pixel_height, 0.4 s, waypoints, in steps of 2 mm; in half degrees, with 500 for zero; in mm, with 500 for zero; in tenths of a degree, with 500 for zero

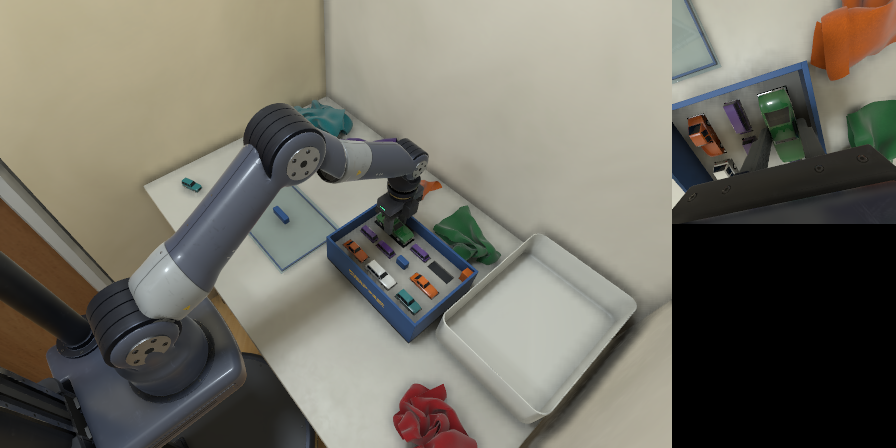R 147 801 607, 0 100 -1, 78 0 63, 38. Base. Camera 1690, 0 80 60, 100 1 0

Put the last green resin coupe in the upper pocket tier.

R394225442501500501495 B500500500
